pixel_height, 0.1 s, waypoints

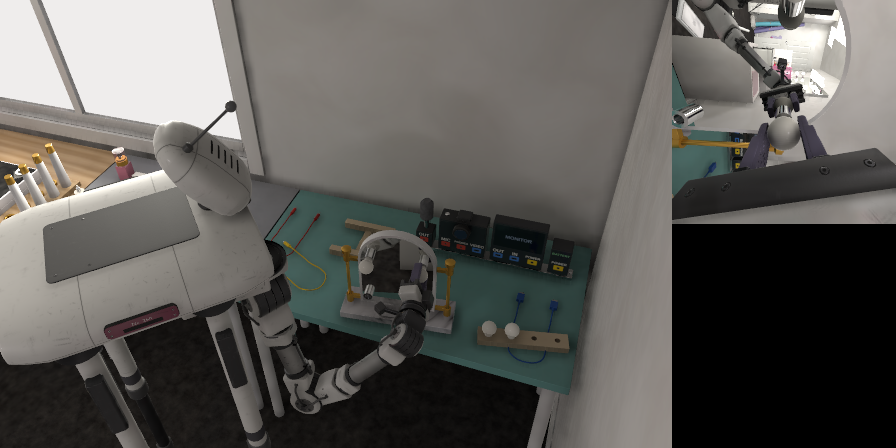R 136 1180 1138, 25 -1 97, -30 -95 6, 38. Base. Camera 1415, -5 66 75, 100 8 0

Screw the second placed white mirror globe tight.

R420273235512500546497 B500500500
